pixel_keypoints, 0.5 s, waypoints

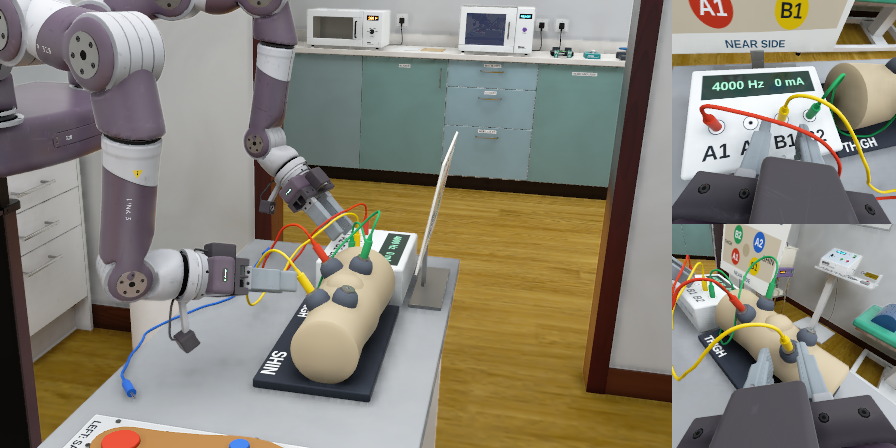R -78 83 1072, 85 10 52, 53 -12 -84, 31. L 8 9 1395, 64 75 -18, -51 25 -82, 31. Base. Camera 1323, 2 -95 -31

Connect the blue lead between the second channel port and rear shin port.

R347522450389588466416587479 L451388511460482529480474522 B500500500
